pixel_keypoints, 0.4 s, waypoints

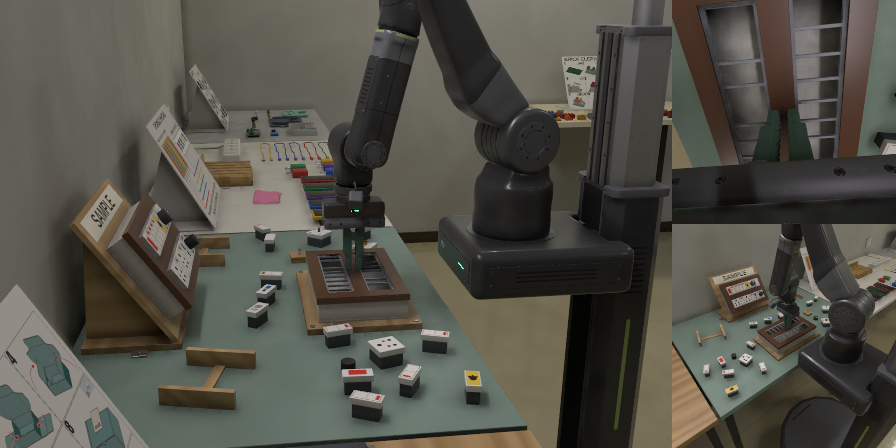R 33 71 1382, 1 96 29, -99 5 -11, 7. Base. Camera 544, -1 -96 -29

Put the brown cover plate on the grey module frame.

R516468501521559501511560502 B500500500
